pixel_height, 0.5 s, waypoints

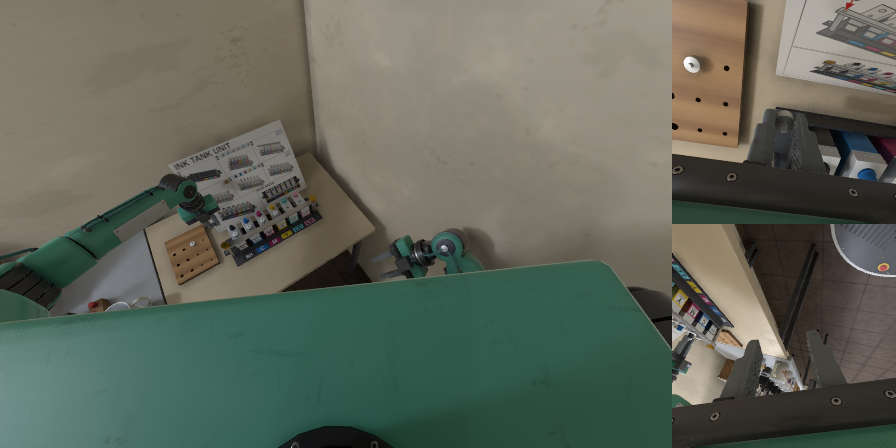R 132 641 211, -67 74 -3, 49 41 -77, 44. L -455 727 408, 1 100 -1, 83 0 56, 17. Base. Head -6 61. Camera 825, 0 87 49, 100 0 0

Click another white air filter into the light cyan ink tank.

R380267184 L253201138501500501484 B500500500 E500500
